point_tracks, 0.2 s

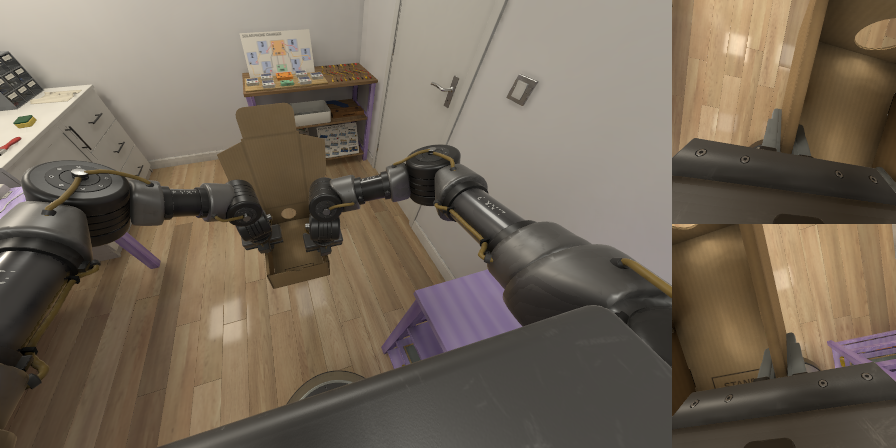R -48 80 753, -9 36 93, 96 -20 17, 9. L -227 74 757, -9 36 93, 96 -21 17, 9. Base. Head -15 50. Camera 677, 0 -64 -77
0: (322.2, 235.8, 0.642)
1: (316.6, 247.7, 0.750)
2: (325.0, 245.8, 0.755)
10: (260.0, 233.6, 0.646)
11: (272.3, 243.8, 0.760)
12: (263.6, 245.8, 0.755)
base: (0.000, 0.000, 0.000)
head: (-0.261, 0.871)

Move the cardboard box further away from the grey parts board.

0: (322.5, 237.1, 0.634)
1: (318.1, 248.3, 0.744)
2: (324.0, 247.0, 0.748)
10: (259.8, 234.6, 0.639)
11: (270.4, 244.7, 0.753)
12: (264.4, 246.1, 0.749)
base: (-0.049, 0.000, 0.002)
